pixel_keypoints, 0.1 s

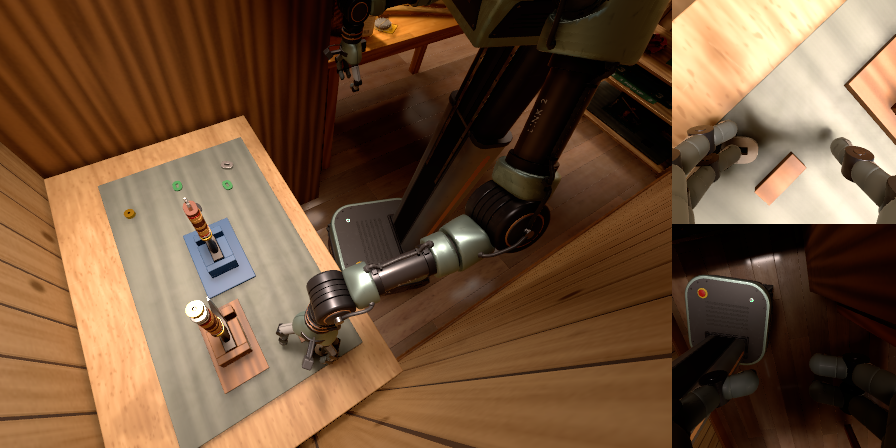R 41 -454 1025, -2 48 88, -40 -81 43, 37, tips 0 -28 129, 12 27 130, -12 26 131. L -68 272 699, -26 64 73, -94 -33 -4, 77, tips 0 48 145, 12 -47 147, -12 -45 147. Base. Camera 1547, 9 -48 -87

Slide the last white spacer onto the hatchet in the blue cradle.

R514236500516299498507280502t500500500i500500500m500500500 L483649495449670496493693497t500499499i500500500m500494500 B500500500
